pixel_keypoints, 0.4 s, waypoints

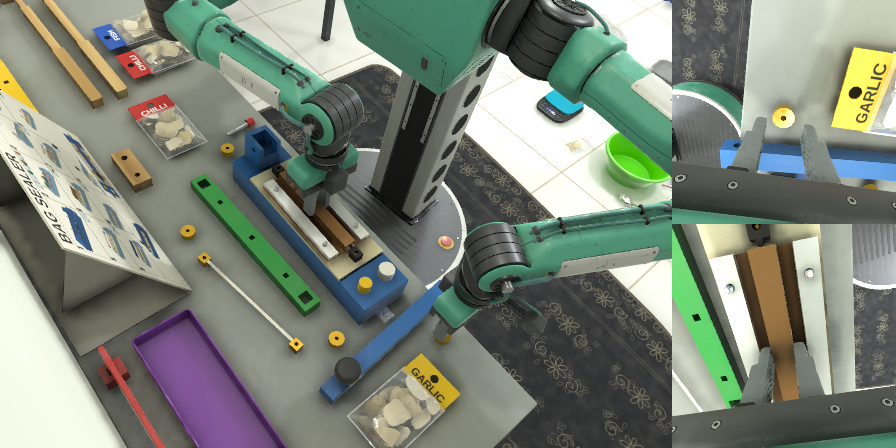R -34 -35 975, -13 59 80, 77 -44 45, 21. L 184 163 909, -13 58 81, -77 46 -45, 36. Base. Camera 854, 13 -58 -80

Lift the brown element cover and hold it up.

R491372463477451471487443462 L630586499595655499619627499 B500500500
